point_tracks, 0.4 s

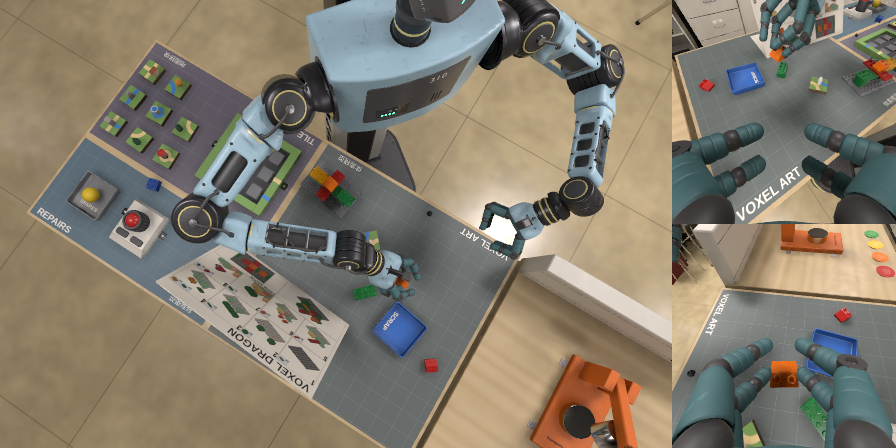R 174 141 941, 66 39 64, -40 91 -14, 22, tips 19 -19 131, 19 19 131, -19 21 132, -19 -21 131. L 360 34 937, -69 41 59, -42 -90 14, 34, tips 19 25 109, 19 -25 110, -19 -25 110, -19 25 110. Base. Camera 1115, -1 -15 -99
0: (377.2, 264.9, 0.864)
1: (409.5, 272.9, 0.944)
2: (403.1, 288.8, 0.938)
3: (0.019, -0.019, 0.131)
4: (0.019, 0.019, 0.131)
5: (-0.019, 0.021, 0.132)
6: (-0.019, -0.021, 0.131)
10: (532.4, 216.1, 0.867)
11: (477.9, 226.9, 0.941)
12: (488.4, 247.1, 0.934)
13: (0.019, 0.025, 0.109)
14: (0.019, -0.025, 0.110)
15: (-0.019, -0.025, 0.110)
16: (-0.019, 0.025, 0.110)
base: (0.000, 0.000, 0.000)

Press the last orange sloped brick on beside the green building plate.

0: (376.8, 264.9, 0.864)
1: (409.2, 272.9, 0.944)
2: (402.8, 288.7, 0.938)
3: (0.019, -0.020, 0.131)
5: (-0.019, -0.003, 0.123)
6: (-0.019, 0.003, 0.122)
10: (532.0, 216.0, 0.866)
11: (477.6, 226.9, 0.941)
12: (488.1, 247.0, 0.933)
14: (0.019, -0.025, 0.109)
15: (-0.019, -0.025, 0.111)
16: (-0.019, 0.026, 0.109)
base: (-0.027, -0.040, -0.220)
